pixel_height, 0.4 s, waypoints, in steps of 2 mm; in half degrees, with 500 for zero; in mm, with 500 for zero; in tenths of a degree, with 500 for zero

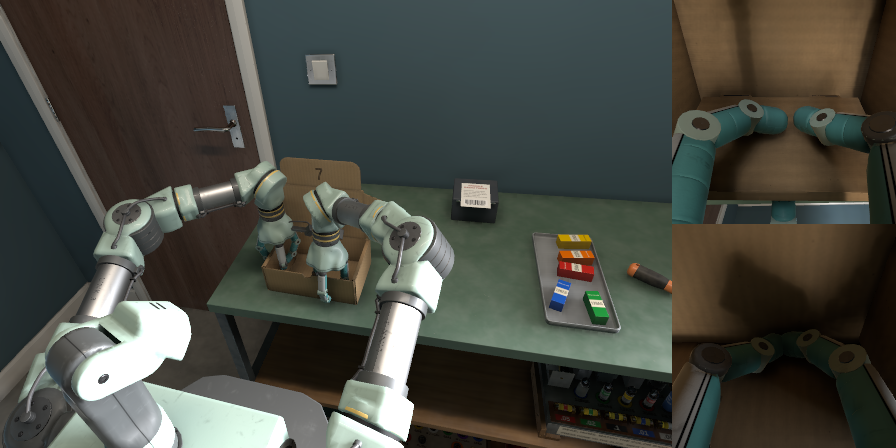R -80 743 697, -5 99 -15, 69 -7 -72, 0, tips 0 -7 145, 6 1 146, -9 3 146. L -198 722 800, 0 100 1, 23 1 -97, 18, tips 0 17 142, 10 0 138, -21 -12 143. Base. Camera 1580, -5 61 79, 100 9 0

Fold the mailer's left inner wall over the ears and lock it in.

R328296414498500500527t500521486i471485475m530485476 L280261426499501499482t500489495i490500495m524515488 B500500500
